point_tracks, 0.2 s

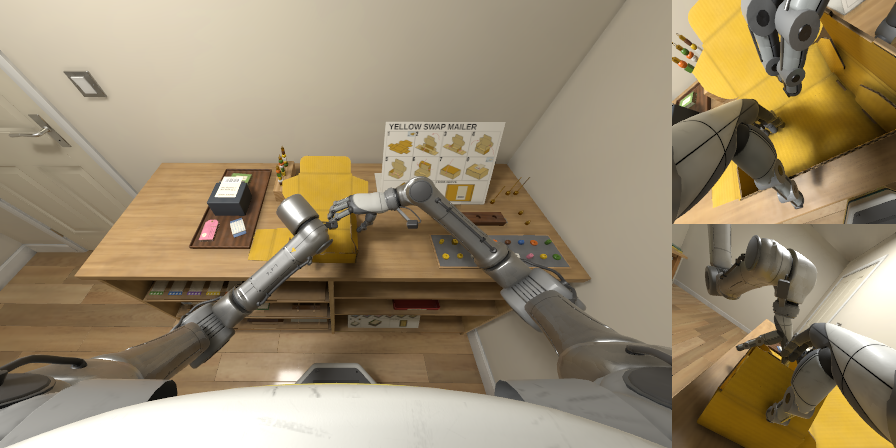R 31 6 691, -46 55 70, -89 -29 -36, 82, tips 10 1 134, 25 99 136, 6 99 135, -11 99 131. L -80 78 735, 2 81 59, 8 58 -81, 103, tips 9 9 133, 25 -111 135, 6 -111 135, -11 -112 131. Base. Head 0 52. Camera 667, 0 -61 -79
0: (367.0, 201.0, 0.608)
1: (359.1, 229.6, 0.710)
2: (330.4, 220.3, 0.673)
3: (0.010, 0.001, 0.134)
4: (0.025, 0.099, 0.136)
5: (0.006, 0.099, 0.135)
6: (-0.011, 0.099, 0.131)
10: (307.3, 216.6, 0.664)
11: (310.6, 260.3, 0.685)
12: (310.9, 235.0, 0.784)
13: (0.009, 0.009, 0.133)
14: (0.025, -0.111, 0.135)
15: (0.006, -0.111, 0.135)
16: (-0.011, -0.112, 0.131)
base: (0.000, 0.000, 0.000)
head: (0.000, 0.907)

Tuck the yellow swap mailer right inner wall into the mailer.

0: (383.1, 191.8, 0.586)
1: (373.1, 222.8, 0.687)
2: (345.1, 213.6, 0.654)
3: (0.011, 0.002, 0.134)
4: (0.025, 0.095, 0.136)
5: (0.006, 0.094, 0.135)
6: (-0.011, 0.095, 0.131)
10: (307.4, 217.0, 0.672)
11: (310.6, 260.4, 0.689)
12: (311.0, 236.6, 0.789)
13: (0.009, 0.007, 0.134)
14: (0.025, -0.110, 0.136)
16: (-0.011, -0.111, 0.131)
